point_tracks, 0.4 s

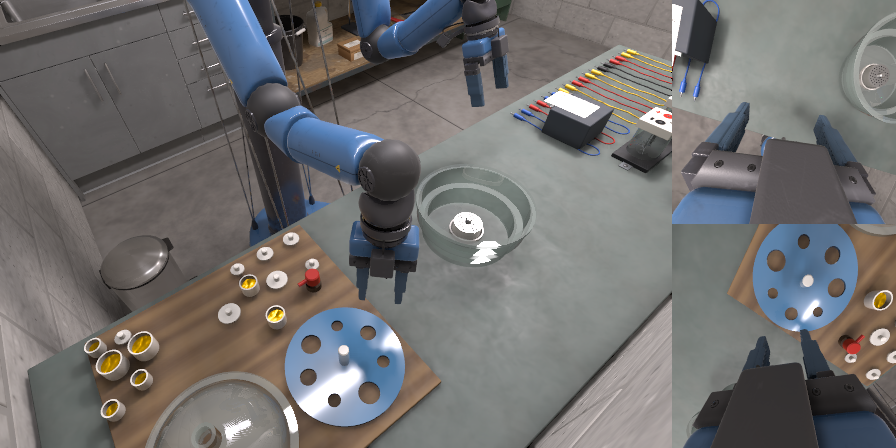R 71 107 618, 2 77 63, -99 -8 14, 46. L 353 -303 887, 32 81 50, -70 55 -44, 94. Base. Camera 663, -5 -66 -75
0: (383.9, 232.8, 0.542)
1: (400.5, 292.0, 0.613)
2: (359.2, 287.7, 0.622)
10: (482.0, 36.0, 0.828)
11: (475.4, 101.0, 0.862)
12: (501.7, 81.0, 0.912)
base: (0.000, 0.000, 0.000)

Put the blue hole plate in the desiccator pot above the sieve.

0: (348.1, 277.1, 0.516)
1: (365.7, 337.9, 0.583)
2: (325.8, 323.6, 0.602)
